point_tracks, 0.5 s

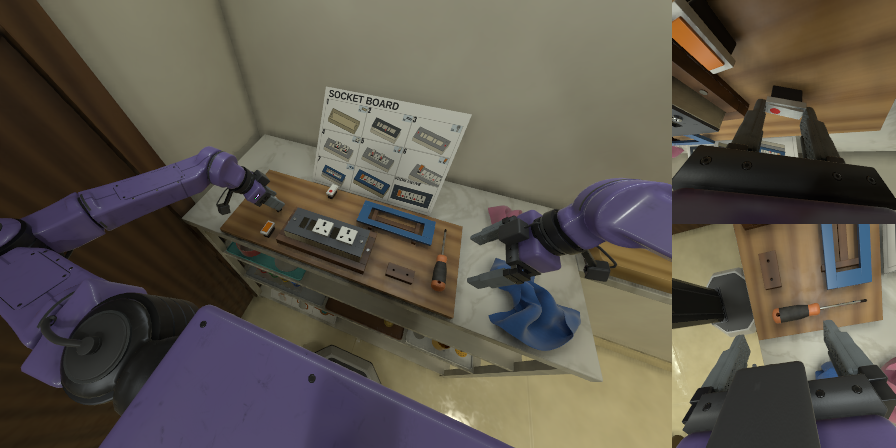R 290 71 458, -35 42 84, 38 -76 53, 94. L -189 -74 700, 40 27 88, -58 -66 47, 44. Base. Head 22 55. Camera 588, 0 -57 -82
0: (544.7, 236.5, 0.357)
1: (476.7, 283.5, 0.427)
2: (479.1, 236.1, 0.488)
10: (245.1, 182.7, 0.595)
11: (269.5, 192.8, 0.715)
12: (278.9, 205.5, 0.685)
base: (0.000, 0.000, 0.000)
head: (0.383, 0.960)

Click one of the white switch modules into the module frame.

0: (544.8, 236.5, 0.357)
1: (476.8, 283.6, 0.427)
2: (479.1, 236.2, 0.488)
10: (259.8, 165.9, 0.508)
11: (292.0, 186.5, 0.616)
12: (294.2, 200.6, 0.587)
